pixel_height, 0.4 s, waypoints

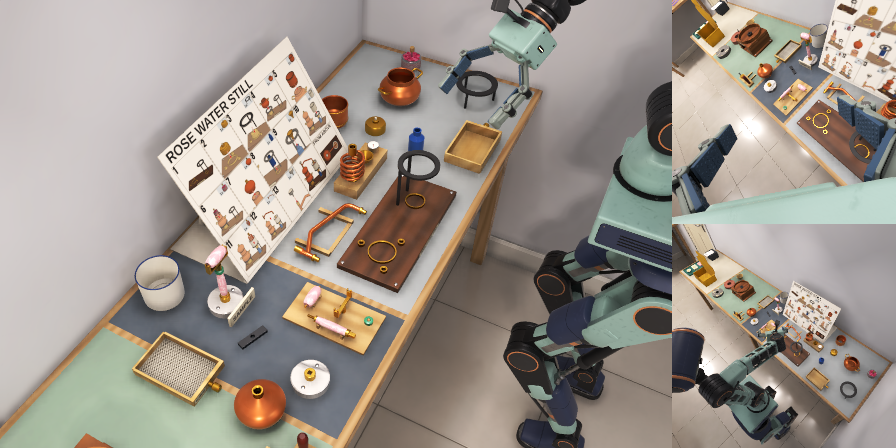R 226 761 986, -63 64 -44, -47 13 87, 138. Base. Camera 1167, -1 74 68, 100 1 0

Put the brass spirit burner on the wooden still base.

R462102398499498505460 B500500500
